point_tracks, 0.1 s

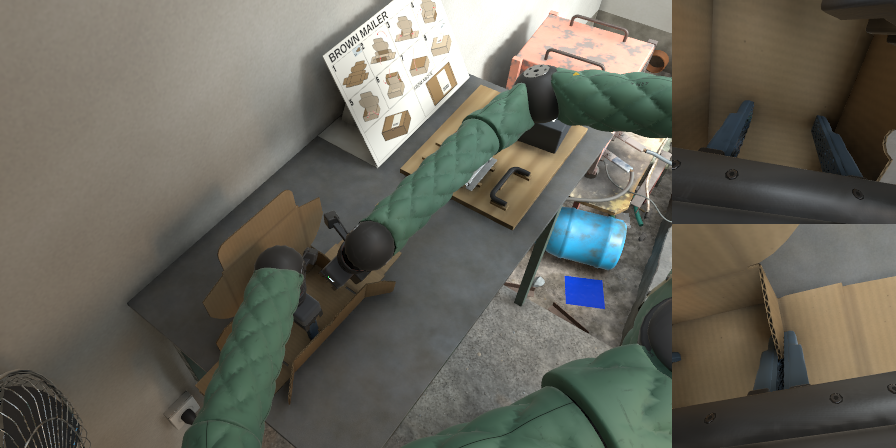R -6 101 1217, -32 30 90, 65 -62 43, 3. L -72 196 1154, 11 56 82, 75 49 -43, 62. Camera 1041, -6 -61 -79
0: (351.5, 257.2, 1.109)
1: (328.3, 274.9, 1.212)
2: (335.5, 267.6, 1.222)
10: (288.2, 294.0, 1.055)
11: (313.8, 333.7, 1.136)
12: (283.9, 310.3, 1.172)

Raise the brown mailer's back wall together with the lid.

0: (350.5, 259.2, 1.118)
1: (327.7, 277.5, 1.221)
2: (335.2, 269.7, 1.232)
10: (289.0, 297.5, 1.062)
11: (314.0, 336.2, 1.144)
12: (284.2, 312.8, 1.179)
